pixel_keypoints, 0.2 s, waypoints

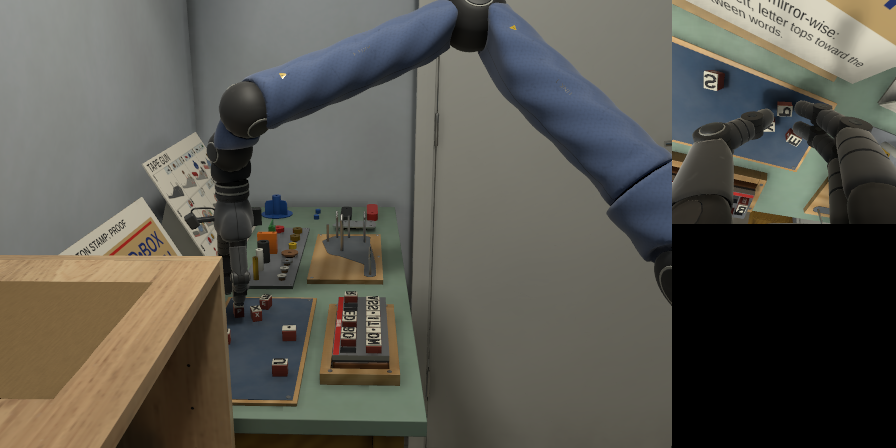R -184 119 1190, -1 94 34, -27 -33 90, 26, tips 0 -25 177, 15 23 178, -15 23 178. Base. Camera 523, -1 -96 -29

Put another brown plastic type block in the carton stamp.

R399517504404615502400597506t500499501i500500500m500500500 B500500500
